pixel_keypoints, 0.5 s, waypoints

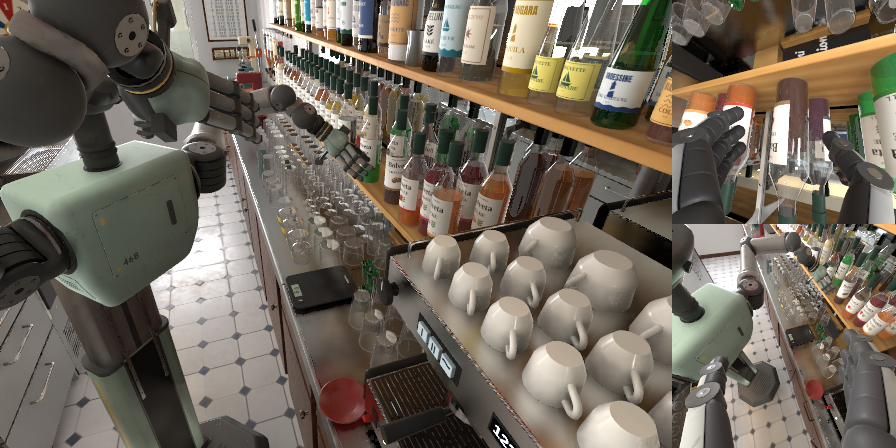R -187 -136 519, -1 10 99, 100 -10 2, 126, tips 0 -75 145, 23 74 147, 0 74 147, -23 74 147. L 89 -184 1171, 78 58 24, 12 -51 85, 90, tips 0 55 145, 23 -53 147, 0 -53 147, -23 -53 147. Camera 850, 0 -86 -52

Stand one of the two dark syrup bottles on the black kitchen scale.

R326290500 L517377487541400506549422499t500500500i500500500m500500500r500500500
